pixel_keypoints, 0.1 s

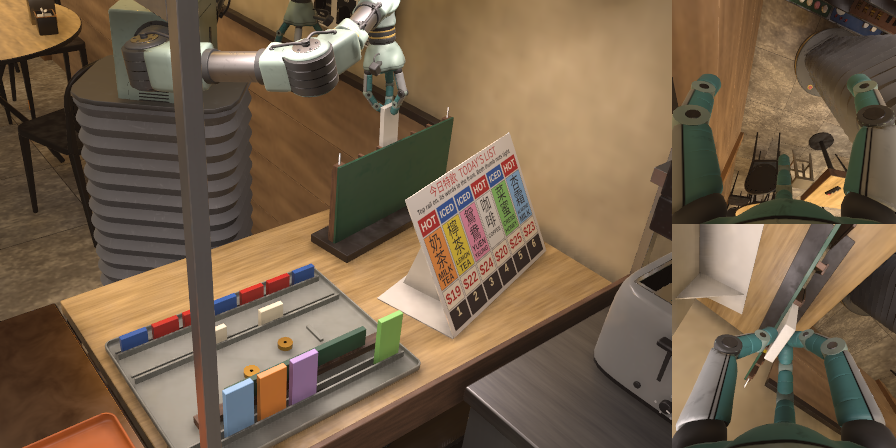R 118 -264 1644, 11 88 46, -70 -26 67, 10, tips 0 -17 147, 8 7 145, -9 8 145. L -98 -456 1967, -5 84 54, -9 53 -84, 142, tips 0 82 147, 71 -41 147, -71 -41 147. Base. Camera 974, 5 -84 -54

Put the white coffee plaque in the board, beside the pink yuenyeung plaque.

R549264513555342514548340510t500506498i498496499m502497499 L464182500 B500500500
